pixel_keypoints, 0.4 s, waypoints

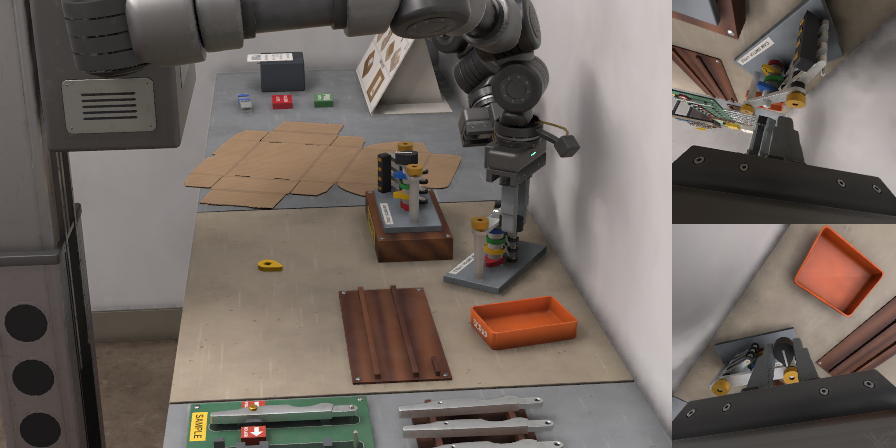R 263 -6 1656, 2 93 37, -53 32 -79, 26. L 272 -74 1767, 14 88 -45, 99 -8 14, 0. Base. Camera 730, -2 -93 -37

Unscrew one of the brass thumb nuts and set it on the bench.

R686460496685570490680578502 L663320476663432498650430502 B500500500
